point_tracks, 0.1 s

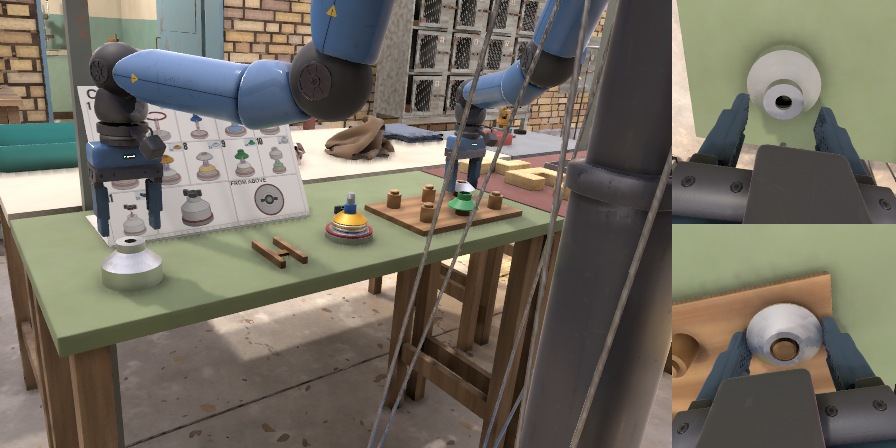R 314 -98 1374, -5 95 32, 82 -14 55, 69. L -312 -1 829, -6 94 32, 82 -14 55, 64. Base. Camera 379, 6 -94 -33
0: (466.2, 136.4, 1.335)
1: (447.4, 185.9, 1.350)
2: (472.2, 182.2, 1.399)
10: (123.2, 143.4, 0.790)
11: (156.4, 218.3, 0.852)
12: (99.2, 226.0, 0.806)
base: (0.000, 0.000, 0.000)

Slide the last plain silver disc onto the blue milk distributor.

0: (466.8, 126.6, 1.326)
1: (448.5, 176.4, 1.341)
2: (472.1, 173.2, 1.388)
10: (123.1, 143.5, 0.790)
11: (156.3, 218.3, 0.852)
12: (99.1, 226.0, 0.806)
